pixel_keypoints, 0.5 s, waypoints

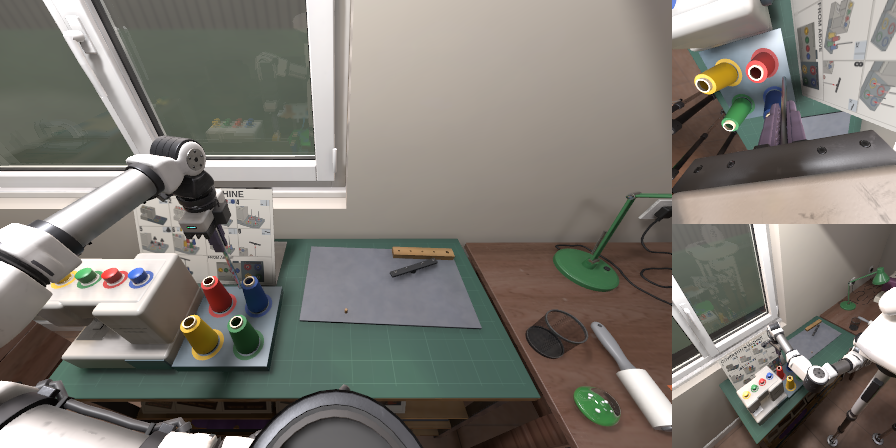R -274 49 575, 0 75 67, 0 -67 75, 9. Base. Head 0 42. Camera 660, 0 -74 -67

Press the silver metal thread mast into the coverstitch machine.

R372482530388543532391534520 B500500500
